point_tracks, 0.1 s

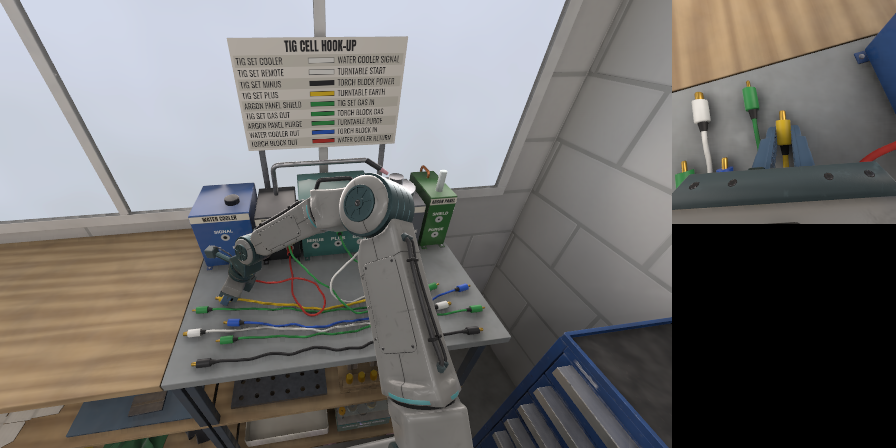R -309 208 790, -50 68 54, 6 -60 80, 17. Base. Head -11 37. Camera 654, 0 -80 -60
0: (239.4, 271.7, 0.725)
1: (223.5, 301.8, 0.775)
2: (228.4, 291.2, 0.804)
base: (0.000, 0.000, 0.000)
head: (-0.185, 0.641)

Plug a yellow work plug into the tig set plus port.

0: (239.5, 270.1, 0.720)
1: (224.7, 297.8, 0.777)
2: (227.4, 292.1, 0.793)
